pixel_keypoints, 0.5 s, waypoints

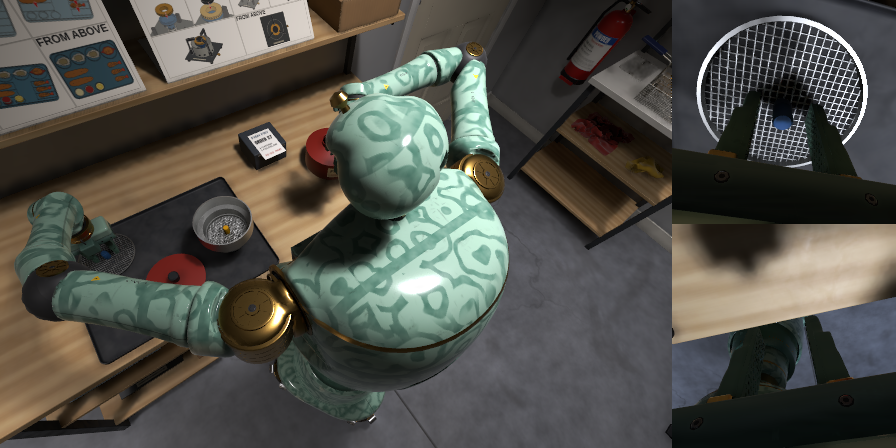R 23 -156 892, -11 50 86, 80 -47 37, 36. L -620 79 891, -10 49 86, 81 -47 36, 40. Base. Camera 900, 11 -50 -86

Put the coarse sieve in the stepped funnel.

R514363500 L245512500273540492266546508 B500500500
